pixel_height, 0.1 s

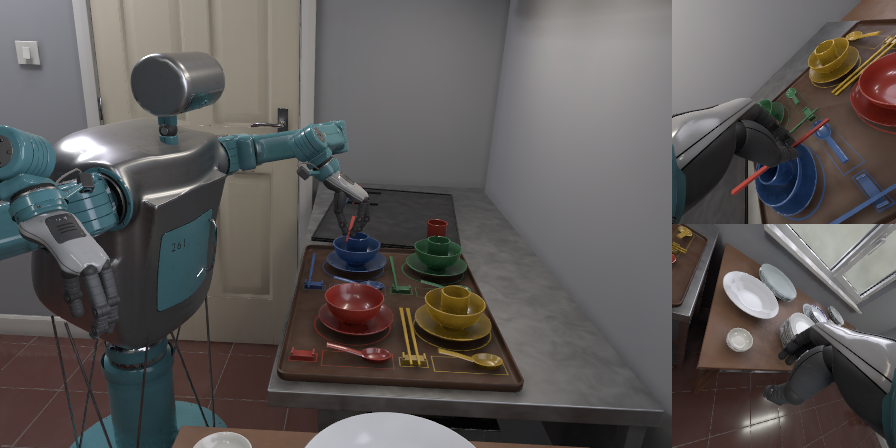R -305 351 597, 0 100 0, 79 0 -61, 48, tips 15 15 124, 21 78 126, 4 78 125. L 47 423 1142, -1 100 -3, -100 -1 4, 1, tips 15 -38 125, 21 -53 126, 5 -55 125. Base. Camera 553, 1 34 94, 100 -3 0

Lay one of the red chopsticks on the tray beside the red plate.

R089315202500500500501t500500500m500500500 L343237132499499500499t502489497i499508497m499503499 B500500500
